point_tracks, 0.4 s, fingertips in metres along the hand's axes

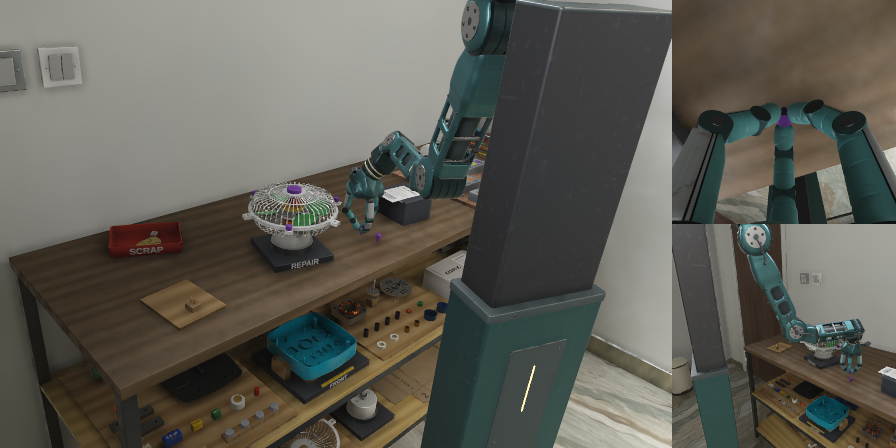R 70 5 1528, -7 90 44, 97 16 -17, 8, tips 0 -12 152, 11 6 152, -11 6 152. Base. Camera 1530, 7 -90 -44
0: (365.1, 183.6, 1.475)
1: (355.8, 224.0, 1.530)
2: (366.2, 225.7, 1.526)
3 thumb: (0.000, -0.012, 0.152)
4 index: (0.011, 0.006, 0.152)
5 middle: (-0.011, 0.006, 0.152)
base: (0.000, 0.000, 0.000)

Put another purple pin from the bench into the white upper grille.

0: (357.4, 154.5, 1.427)
1: (349.5, 197.6, 1.481)
2: (357.1, 198.6, 1.479)
3 thumb: (0.000, 0.001, 0.144)
4 index: (-0.008, -0.004, 0.139)
5 middle: (0.008, -0.004, 0.140)
